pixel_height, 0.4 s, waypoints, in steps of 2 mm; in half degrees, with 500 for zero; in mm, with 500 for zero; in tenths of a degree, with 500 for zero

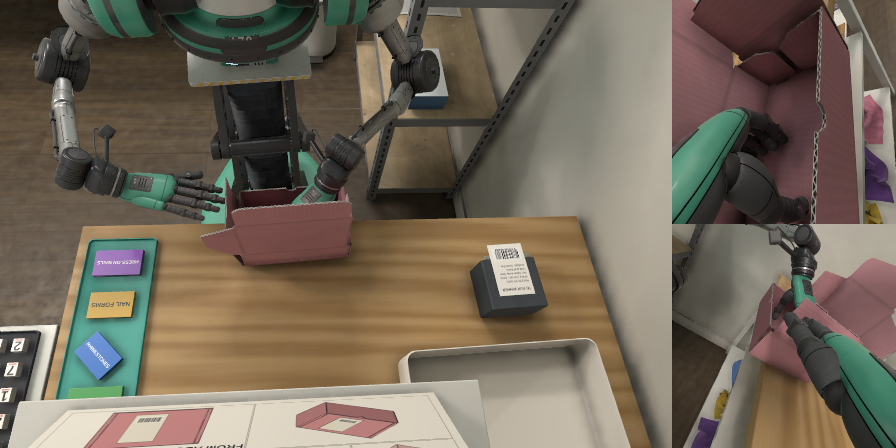R -287 844 441, 34 94 -1, 94 -34 -5, 30, tips 55 104 74, 27 144 97, 3 154 101, -18 145 98, -39 120 88. L -21 899 420, 8 99 -12, 79 1 62, 64, tips 15 -7 124, 20 -87 125, 4 -86 125, -12 -86 121, -28 -88 110. Base. Camera 1696, 5 90 43, 100 -5 0

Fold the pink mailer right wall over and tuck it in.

R185204426500500499501t499500501i500500500m500501498r499500500l500502497 L306227393503500499498t498498500i503500500m500500500r500500500l500500500 B500500500
